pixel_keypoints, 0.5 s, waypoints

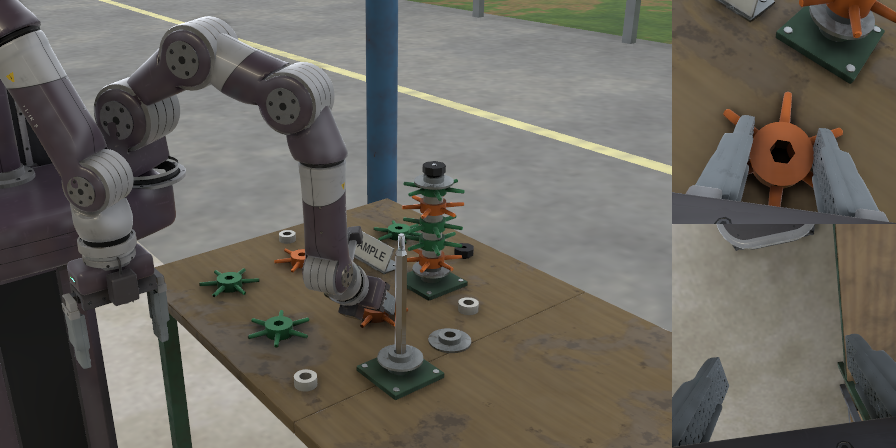R -277 153 1036, 2 91 40, 82 -25 52, 94. L 72 140 1424, 38 30 88, 89 16 -44, 47. Base. Camera 731, -2 -91 -40

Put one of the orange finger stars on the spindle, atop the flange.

R275552500244697500328655500 L511562484553596482525585482 B501500500
